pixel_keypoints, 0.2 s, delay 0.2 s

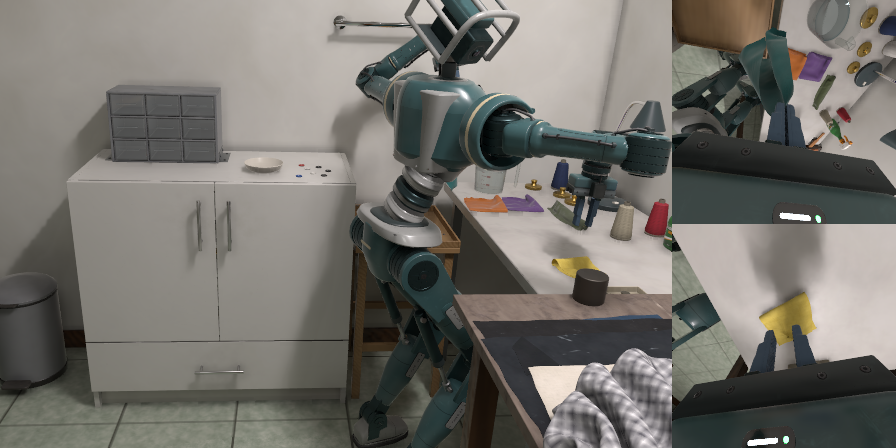R 646 -8 1610, -10 94 34, 99 7 10, 24. L 397 -440 2018, 23 96 15, 97 -23 1, 1. Base. Camera 1416, 4 -94 -35

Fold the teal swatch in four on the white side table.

R755429500 L632243471640300472637301472 B500500500
